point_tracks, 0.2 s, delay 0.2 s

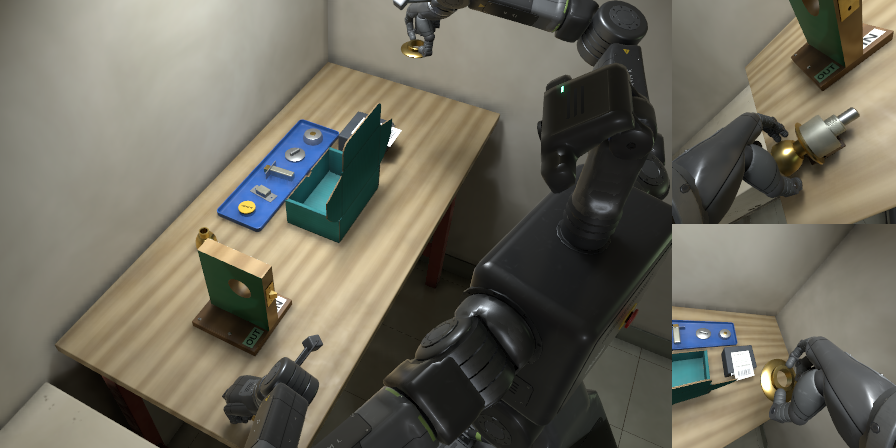R 178 -384 1366, 1 67 74, -30 -70 64, 22, tips 17 21 107, 17 71 108, 7 45 63, -10 43 56, -22 41 51. L -143 353 1167, 7 71 70, 88 29 -38, 66, tips 15 -6 125, 24 -88 126, 7 -87 126, -10 -42 63, -22 -40 57. Base. Camera 1939, 0 -68 -74
0: (421.8, -4.7, 1.277)
1: (420.2, 52.1, 1.352)
2: (412.8, 42.2, 1.379)
3: (0.017, 0.021, 0.107)
4: (0.017, 0.071, 0.108)
5: (0.007, 0.045, 0.063)
6: (-0.010, 0.043, 0.056)
7: (-0.022, 0.041, 0.051)
10: (247.4, 377.7, 1.083)
11: (277.7, 421.6, 1.151)
12: (239.2, 402.8, 1.183)
13: (0.015, -0.006, 0.125)
14: (0.024, -0.088, 0.126)
15: (0.007, -0.087, 0.126)
16: (-0.010, -0.042, 0.063)
17: (-0.022, -0.040, 0.057)
base: (0.000, 0.000, 0.000)

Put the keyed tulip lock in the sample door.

0: (421.5, -4.8, 1.278)
1: (418.6, 50.3, 1.357)
2: (413.8, 43.9, 1.375)
3: (0.017, 0.025, 0.105)
4: (0.018, 0.065, 0.106)
6: (-0.011, 0.042, 0.056)
7: (-0.021, 0.041, 0.051)
10: (222.5, 369.8, 1.115)
11: (274.4, 414.6, 1.138)
12: (244.0, 409.0, 1.197)
14: (0.023, -0.088, 0.126)
15: (0.007, -0.088, 0.126)
16: (-0.010, -0.040, 0.065)
17: (-0.021, -0.040, 0.058)
